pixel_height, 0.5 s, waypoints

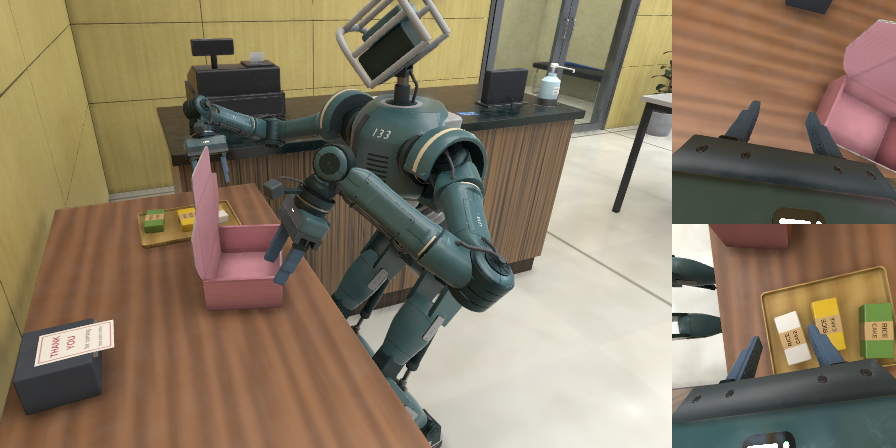R -336 502 1214, 22 86 -45, -90 1 -43, 64. L -98 446 694, -48 86 -16, -33 -1 94, 64. Base. Camera 615, 1 46 89, 100 -2 0

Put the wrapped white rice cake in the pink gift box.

R208184096500488501500 L275265169 B500500500
